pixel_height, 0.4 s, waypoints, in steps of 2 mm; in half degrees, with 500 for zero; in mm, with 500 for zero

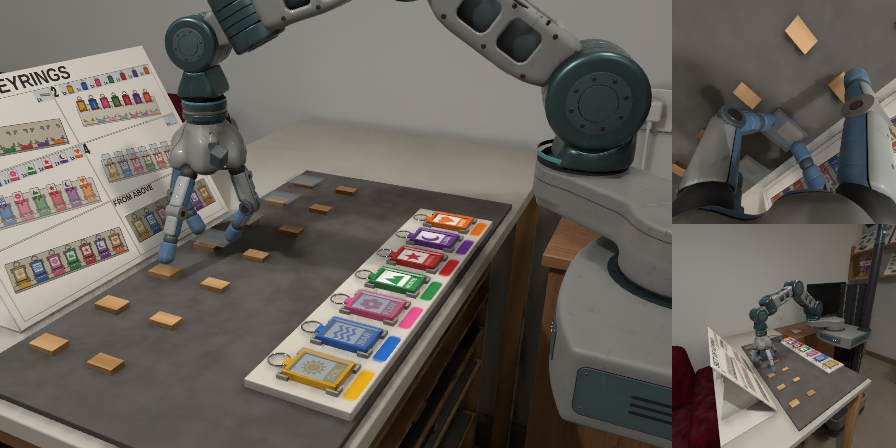R -175 393 901, 0 100 0, -90 0 45, 38, tips 0 -29 156, 105 0 153, 0 27 156, -105 0 152. Camera 1276, 0 39 92, 100 0 0

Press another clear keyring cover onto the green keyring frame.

R244208461500500500485t500503499i495500502m500495498r507500504
